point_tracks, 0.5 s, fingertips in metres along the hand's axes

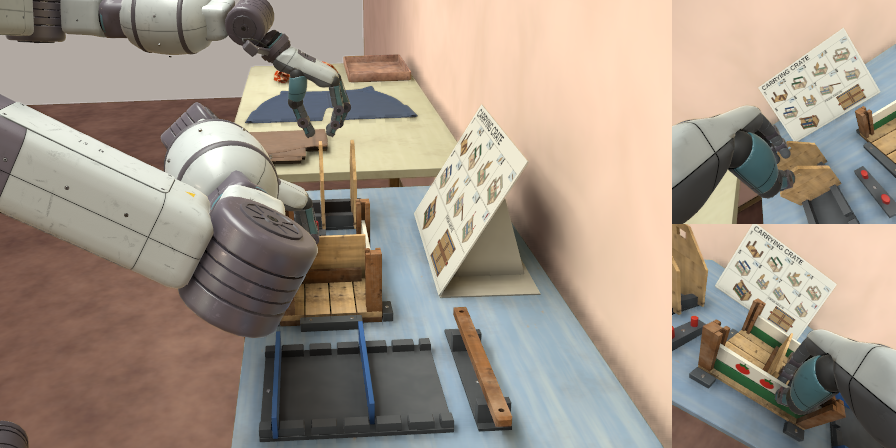R -83 51 1292, 8 92 39, 99 -10 4, 1, tips 22 47 153, 29 69 154, 6 69 154. L -32 -197 1567, 9 92 39, -100 10 0, 22, tips 22 -37 153, 29 -79 155, 5 -79 154. Base. Camera 623, -3 -92 -38
0: (277.8, 186.5, 1.245)
1: (279.0, 253.8, 1.291)
2: (291.7, 252.5, 1.292)
3 thumb: (0.022, 0.047, 0.153)
4 index: (0.029, 0.069, 0.154)
5 middle: (0.006, 0.069, 0.154)
10: (313.5, 67.7, 1.521)
11: (309.1, 127.3, 1.567)
12: (329.6, 125.3, 1.567)
13 thumb: (0.022, -0.037, 0.153)
14 index: (0.029, -0.079, 0.155)
15 middle: (0.005, -0.079, 0.154)
base: (0.000, 0.000, 0.000)

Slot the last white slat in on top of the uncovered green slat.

0: (277.8, 187.6, 1.245)
1: (279.5, 254.8, 1.292)
2: (291.4, 253.6, 1.293)
3 thumb: (0.021, 0.047, 0.153)
4 index: (0.029, 0.068, 0.154)
5 middle: (0.006, 0.068, 0.154)
10: (313.5, 67.8, 1.521)
11: (309.2, 127.4, 1.567)
12: (329.6, 125.4, 1.567)
14 index: (0.029, -0.078, 0.155)
